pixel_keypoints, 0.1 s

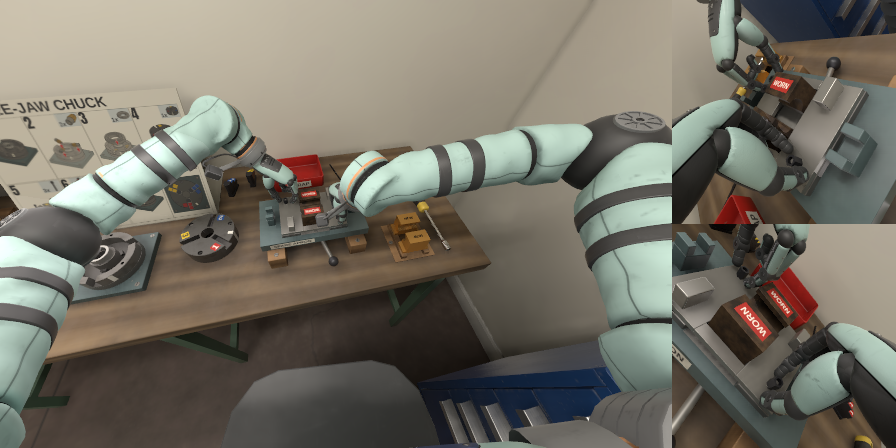R 5 -20 512, -2 60 80, -32 -76 57, 9, tips 13 24 105, 13 55 105, 6 36 61. L -122 -60 537, -2 59 80, -99 -10 5, 9, tips 13 -25 104, 13 -55 105, 6 -37 59. Base. Camera 490, 2 -59 -80

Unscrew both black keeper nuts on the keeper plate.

R503424498500490503502480497t501500500i500500500m499500501 L439400498443457508455466490t500500500i500500500m500500502 B500500500
